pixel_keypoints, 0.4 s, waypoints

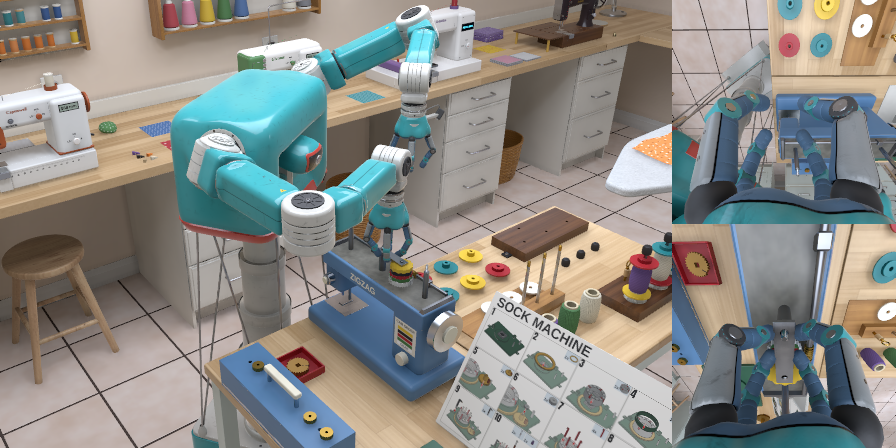R 114 63 1521, 1 88 48, 99 6 -13, 27, tips 0 -20 122, 20 0 122, 0 20 123, -19 0 123. L 184 -150 1699, 1 87 49, 99 6 -12, 41, tips 0 27 123, 28 0 124, 0 -27 123, -28 0 123. Base. Camera 1058, 0 -87 -49

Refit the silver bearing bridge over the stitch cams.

R552469500539540500563542499t500497500i502500500m500502500r498500500 L576338500587408500559407500t500501500i500500500m500500500r500500500 B500500500
